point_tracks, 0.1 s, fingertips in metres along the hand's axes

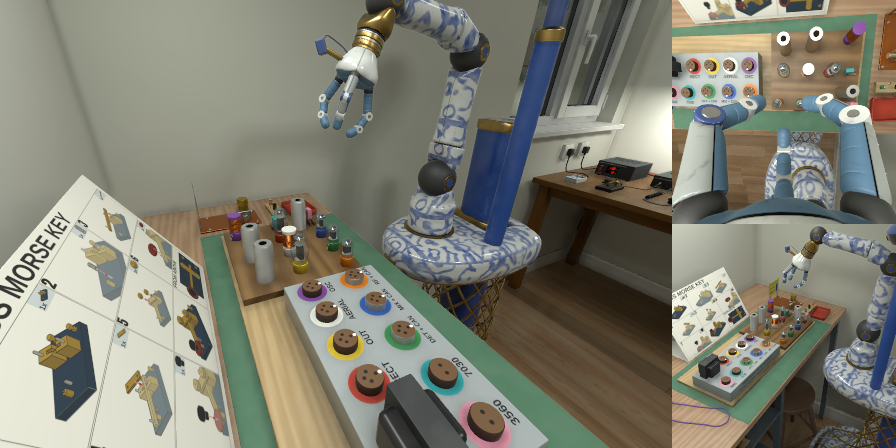R 5 -205 628, -36 92 16, 4 -16 99, 46, tips 0 -32 146, 27 16 146, -27 15 146. Base. Camera 434, 1 -90 -44
0: (358.7, 66.4, 0.609)
1: (337.0, 121.5, 0.595)
2: (337.8, 126.8, 0.661)
3 thumb: (0.000, -0.032, 0.146)
4 index: (0.027, 0.016, 0.146)
5 middle: (-0.027, 0.015, 0.146)
base: (0.000, 0.000, 0.000)

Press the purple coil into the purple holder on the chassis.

0: (339.8, 80.3, 0.628)
1: (316.9, 134.2, 0.617)
2: (320.4, 137.5, 0.683)
4 index: (0.028, 0.016, 0.146)
5 middle: (-0.027, 0.016, 0.146)
